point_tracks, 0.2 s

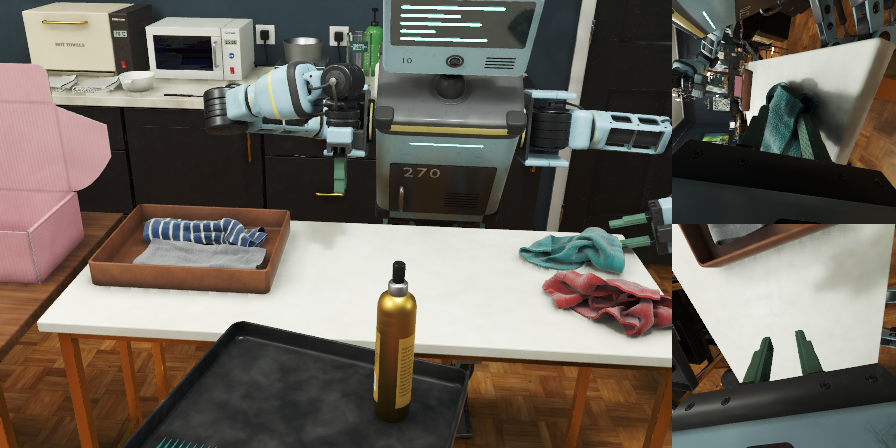R 9 -80 1349, -2 97 26, 11 -26 96, 30. L 615 22 1447, -92 18 34, 30 89 33, 39. Base. Camera 1477, 1 -90 -43
0: (340.9, 125.1, 1.318)
1: (338.1, 186.6, 1.325)
2: (340.6, 181.6, 1.373)
10: (676.1, 223.2, 1.406)
11: (618.1, 245.1, 1.457)
12: (613.8, 221.1, 1.438)
base: (0.000, 0.000, 0.000)

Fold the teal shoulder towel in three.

0: (340.9, 125.1, 1.318)
1: (338.1, 186.6, 1.325)
2: (340.6, 181.7, 1.373)
10: (678.0, 224.7, 1.401)
11: (619.0, 245.1, 1.451)
12: (615.6, 220.9, 1.431)
